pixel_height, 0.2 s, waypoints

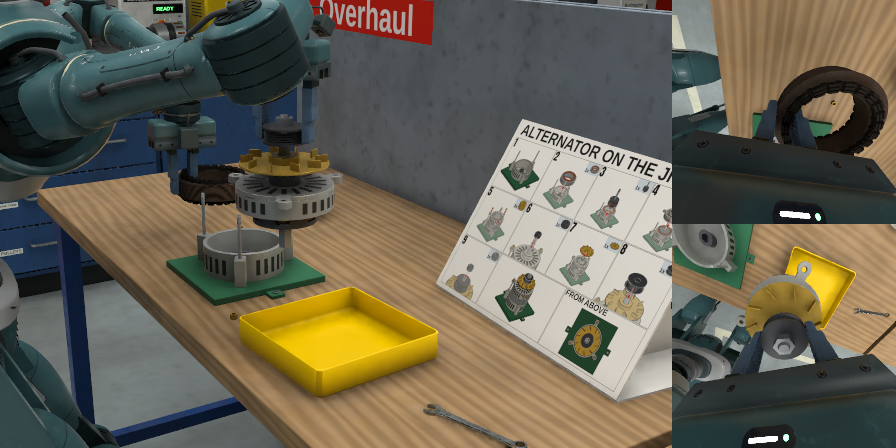R -66 250 1160, -1 100 0, 92 1 -38, 57. L -270 432 1529, -3 100 -1, 89 3 45, 20. Base. Camera 547, 0 31 95, 100 -1 0

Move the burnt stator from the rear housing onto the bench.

R282123307500500500491 L163197088501500498480 B500500500
